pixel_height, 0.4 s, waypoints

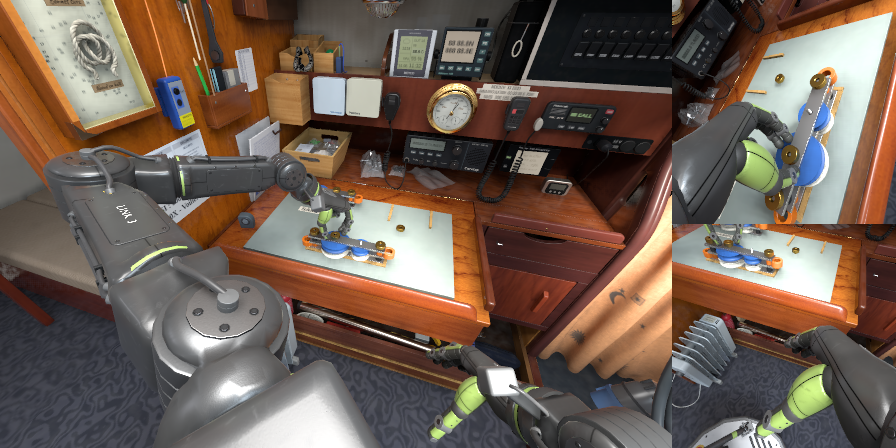R 155 462 165, -51 86 5, 29 12 95, 96, tips 15 -12 123, 21 106 124, 4 106 125, -13 107 122, -28 104 102. L -2 453 532, 0 100 0, -87 0 -50, 30, tips 15 -25 124, 23 -69 125, 6 -70 126, -10 -41 62, -21 -39 57. Base. Head 59 38. Camera 526, 0 62 78, 100 0 0

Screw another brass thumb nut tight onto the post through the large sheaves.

R434388064500501500500 L334232073499437501501t500500500i501500500m500500500r500500503l501500502
